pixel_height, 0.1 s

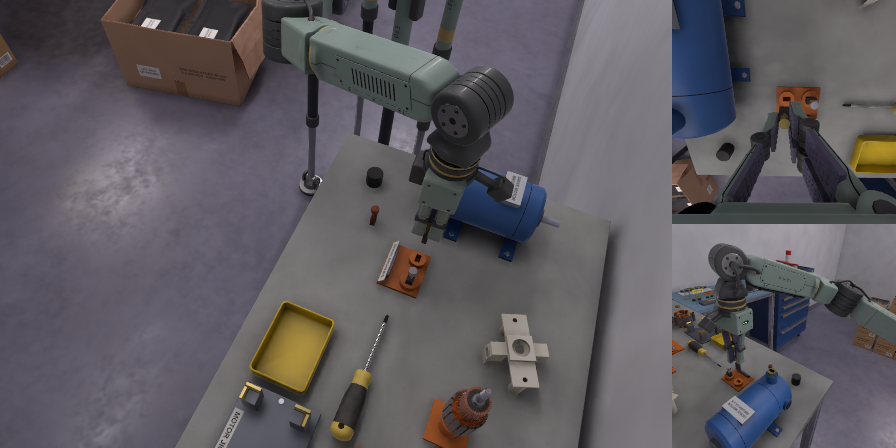R 168 648 418, 0 100 0, -37 0 -93, 11. Camera 768, 3 84 54, 100 -4 0

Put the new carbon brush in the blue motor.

R442188176500500500497
